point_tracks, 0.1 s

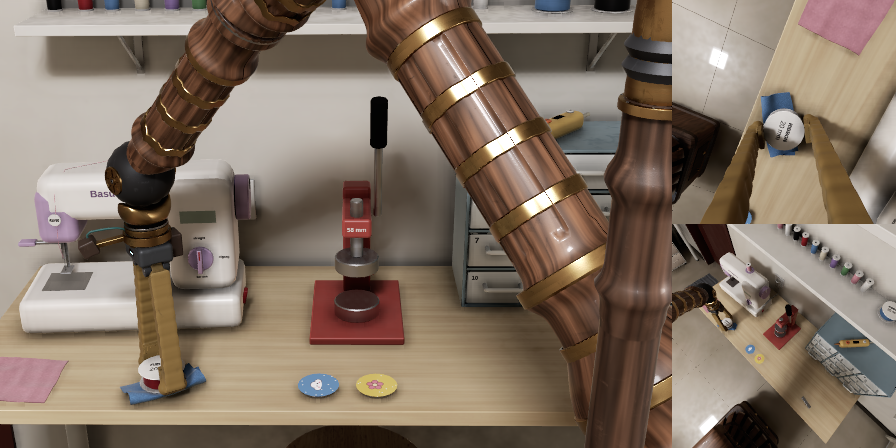R -270 222 1376, 2 92 39, -51 -33 80, 69. Camera 771, -1 -92 -39
0: (153.2, 297.2, 1.329)
1: (171.0, 379.5, 1.340)
2: (150.7, 353.1, 1.411)

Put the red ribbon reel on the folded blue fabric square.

0: (153.4, 299.3, 1.330)
1: (173.7, 385.0, 1.333)
2: (148.4, 351.8, 1.422)
